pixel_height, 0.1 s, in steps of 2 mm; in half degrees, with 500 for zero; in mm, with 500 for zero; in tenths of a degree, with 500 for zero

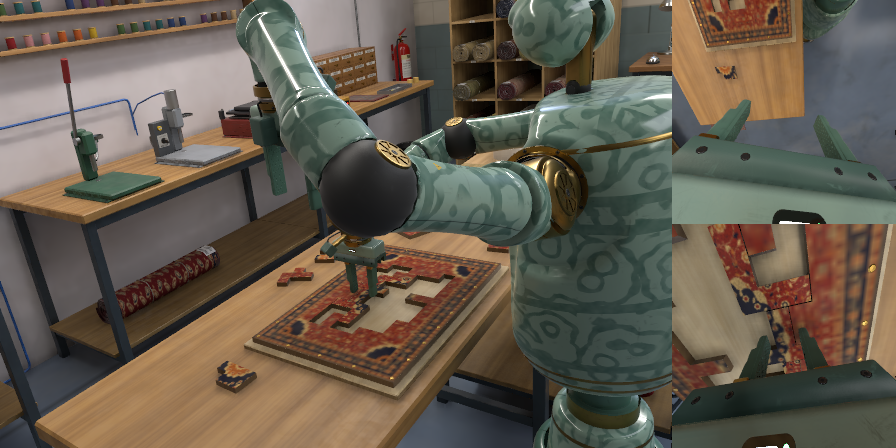R -11 615 1176, 1 100 1, -82 0 57, 41. L -83 240 763, 1 100 1, 58 0 -81, 89. Base. Camera 1511, -4 36 93, 99 12 0

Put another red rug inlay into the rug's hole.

R362288448500500500503 L295191636500500500480
